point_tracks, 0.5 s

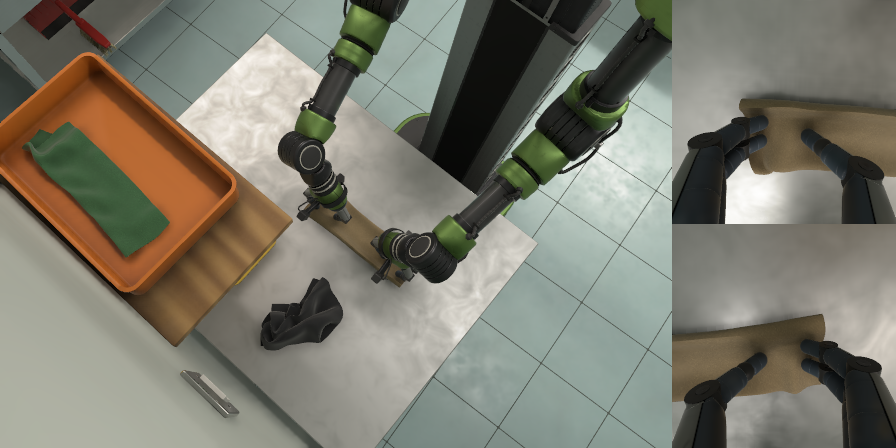R -18 -35 1369, -1 27 96, -75 -63 17, 36, tips 0 -27 145, 12 26 146, -12 26 146. L 129 86 1332, 2 30 95, -75 -62 21, 36, tips 0 27 145, 12 -25 146, -12 -26 146. Base. Camera 2141, 0 -28 -96
0: (327.3, 190.9, 1.253)
1: (336.4, 215.4, 1.364)
2: (318.3, 200.2, 1.373)
3: (0.000, -0.027, 0.145)
4: (0.012, 0.026, 0.146)
5: (-0.012, 0.026, 0.146)
10: (396.7, 247.4, 1.217)
11: (382.9, 253.4, 1.337)
12: (402.0, 269.1, 1.326)
13: (0.000, 0.027, 0.145)
14: (0.012, -0.025, 0.146)
15: (-0.012, -0.026, 0.146)
base: (0.000, 0.000, 0.000)

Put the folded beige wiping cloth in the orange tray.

0: (330.4, 193.4, 1.253)
1: (337.1, 215.7, 1.365)
2: (323.2, 204.1, 1.372)
3: (0.000, -0.020, 0.145)
4: (0.012, 0.020, 0.146)
5: (-0.012, 0.019, 0.146)
10: (393.4, 244.8, 1.220)
11: (382.5, 253.1, 1.339)
12: (396.5, 264.7, 1.330)
13: (0.000, 0.020, 0.145)
14: (0.012, -0.016, 0.146)
15: (-0.012, -0.017, 0.147)
